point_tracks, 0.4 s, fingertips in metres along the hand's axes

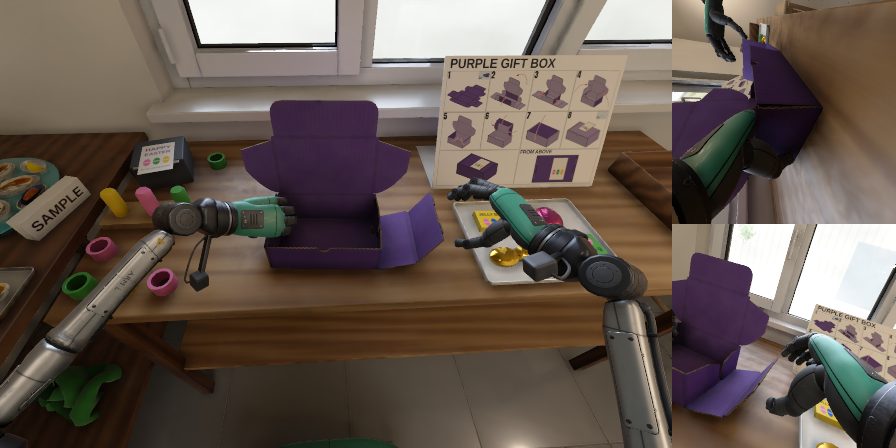R 222 -10 524, -46 15 87, -4 -99 14, 70, tips 15 4 124, 21 89 125, 4 89 125, -12 89 122, -27 89 109. L -126 3 630, 7 -2 100, -100 1 7, 3, tips 15 -38 123, 22 -56 124, 5 -56 125, -12 -57 121, -28 -58 110. Base. Head -3 40. Camera 502, 1 -66 -75
0: (526.8, 204.1, 0.420)
1: (460.4, 242.5, 0.518)
2: (455.2, 193.6, 0.531)
3 thumb: (0.015, 0.004, 0.124)
4 index: (0.021, 0.089, 0.125)
5 middle: (0.004, 0.089, 0.125)
6 ring: (-0.012, 0.089, 0.122)
7 little: (-0.027, 0.089, 0.109)
10: (259.0, 225.8, 0.510)
11: (272.0, 224.3, 0.631)
12: (282.5, 224.2, 0.629)
13 thumb: (0.015, -0.038, 0.123)
14 index: (0.022, -0.056, 0.124)
15 middle: (0.005, -0.056, 0.125)
16 ring: (-0.012, -0.057, 0.121)
17 little: (-0.028, -0.058, 0.110)
base: (0.000, 0.000, 0.000)
head: (-0.060, 0.694)

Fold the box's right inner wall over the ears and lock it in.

0: (516.9, 220.6, 0.471)
1: (448.3, 250.9, 0.554)
2: (451.7, 207.5, 0.579)
3 thumb: (0.015, 0.005, 0.124)
4 index: (0.021, 0.090, 0.125)
6 ring: (-0.012, 0.090, 0.122)
7 little: (-0.027, 0.090, 0.109)
10: (260.0, 230.7, 0.519)
11: (273.2, 227.9, 0.640)
12: (282.1, 227.8, 0.638)
13 thumb: (0.020, -0.073, 0.104)
14 index: (0.020, -0.040, 0.117)
15 middle: (0.005, -0.045, 0.120)
16 ring: (-0.012, -0.053, 0.119)
17 little: (-0.027, -0.054, 0.109)
